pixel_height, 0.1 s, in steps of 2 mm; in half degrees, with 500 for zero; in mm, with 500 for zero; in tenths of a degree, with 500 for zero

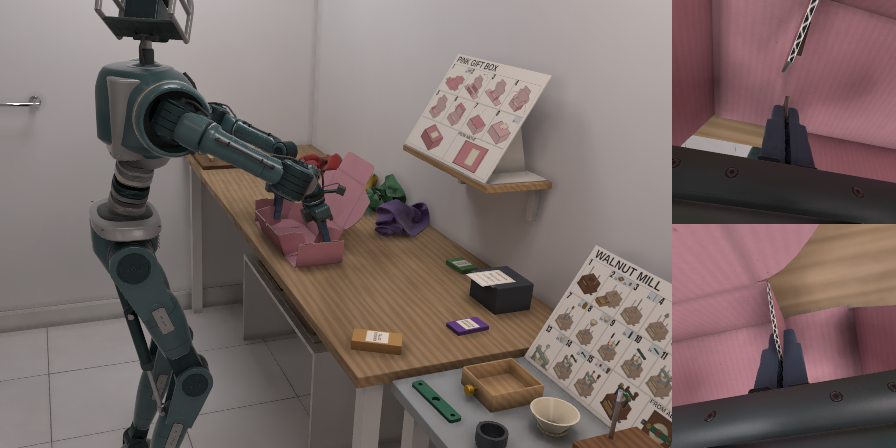R 10 738 1918, 31 94 14, 40 1 -92, 2. L -149 736 2095, -10 99 -5, 39 -1 -92, 2. Base. Camera 1586, 2 34 94, 100 -6 0

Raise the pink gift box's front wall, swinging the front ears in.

R323238423504499491498 L278217419491499522498 B500500500
